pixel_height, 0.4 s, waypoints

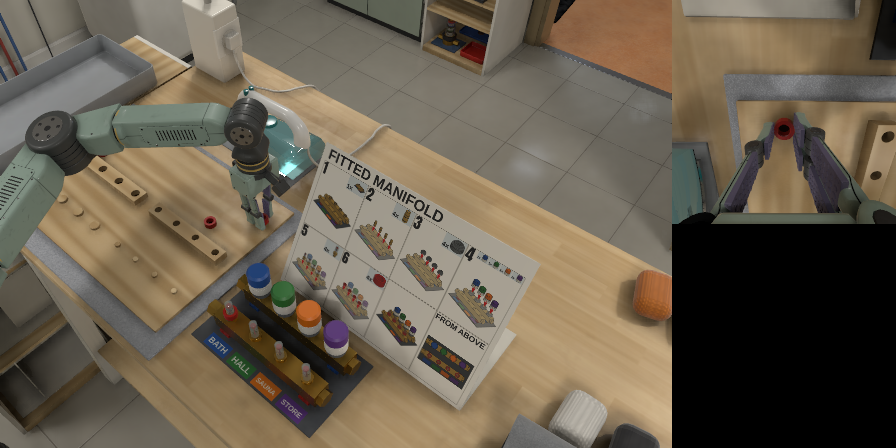R -170 947 832, 0 100 0, -64 0 -77, 24. Base. Camera 981, -1 76 65, 100 1 0

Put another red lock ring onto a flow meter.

R255194119500500500476
